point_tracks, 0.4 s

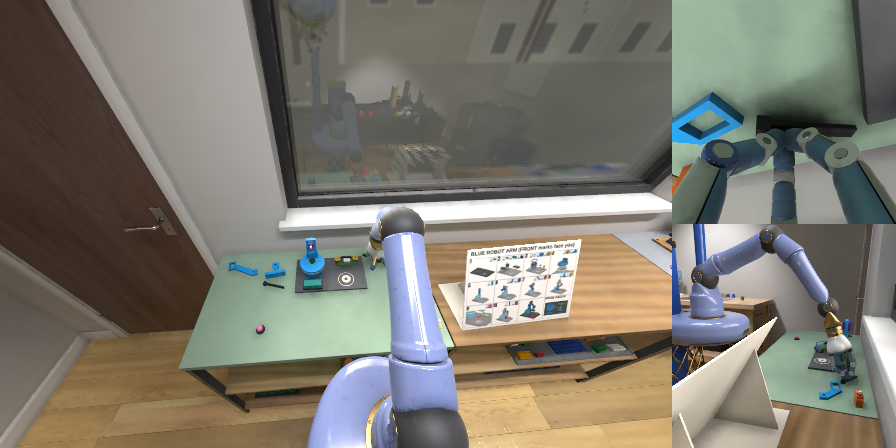R 187 149 1030, 11 46 88, -66 -63 41, 0, tips 0 -6 146, 6 4 148, -6 3 148. Base. Camera 1623, 0 -75 -66
0: (377.1, 245.9, 0.924)
1: (377.4, 257.0, 1.026)
2: (374.2, 254.0, 1.034)
3: (0.000, -0.006, 0.146)
4: (0.006, 0.004, 0.148)
5: (-0.006, 0.003, 0.148)
base: (0.000, 0.000, 0.000)

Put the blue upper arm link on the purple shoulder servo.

0: (377.7, 242.8, 0.912)
1: (377.9, 254.3, 1.013)
2: (374.7, 251.3, 1.022)
3: (0.000, 0.003, 0.141)
4: (-0.008, -0.004, 0.139)
5: (0.008, -0.005, 0.139)
